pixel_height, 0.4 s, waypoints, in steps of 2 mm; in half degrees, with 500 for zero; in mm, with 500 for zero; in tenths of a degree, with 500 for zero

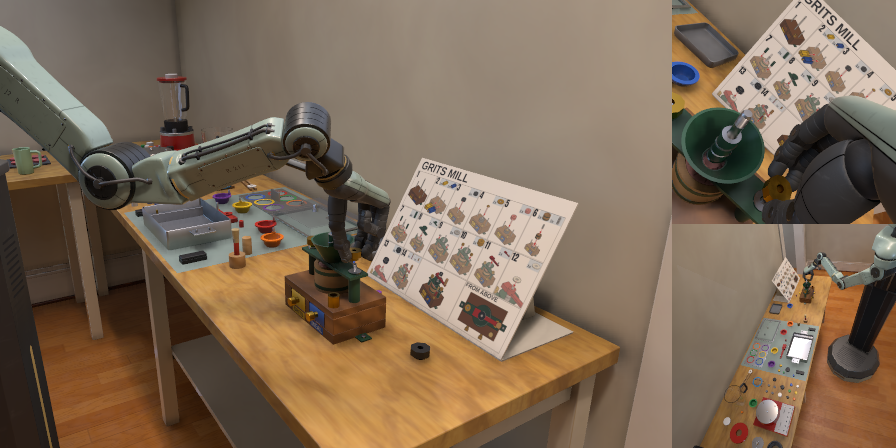R 33 378 948, 0 100 0, 74 1 67, 20, tips 19 35 149, 31 75 150, 9 73 150, -13 52 67. Base. Camera 1327, 0 33 94, 100 0 0

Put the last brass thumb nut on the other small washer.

R355253470502500500485t502508498i499493498m500499500r500500500 B500500500
